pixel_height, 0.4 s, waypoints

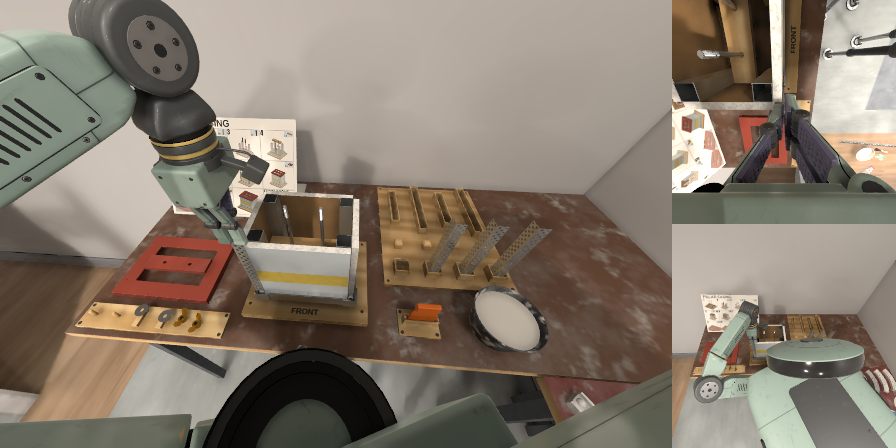R -169 283 244, 0 100 0, -8 0 -100, 1. Base. Head -17 47. Camera 528, 0 73 68, 100 0 0

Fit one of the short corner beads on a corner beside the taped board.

R234233242500500500499 B500500500
